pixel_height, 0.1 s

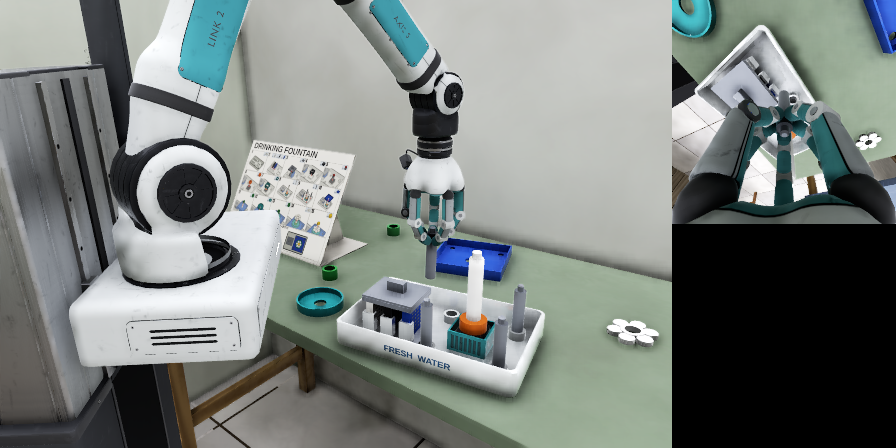R 160 337 854, -1 100 1, 84 1 -54, 13, tips 0 -13 145, 13 -4 145, 9 12 145, -9 12 145, -13 -4 145. Base. Camera 506, -1 34 94, 100 4 0

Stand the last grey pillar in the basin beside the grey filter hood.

R448249150499500499504t500523483i467510472m481471472r522472471l532512472 B500500500
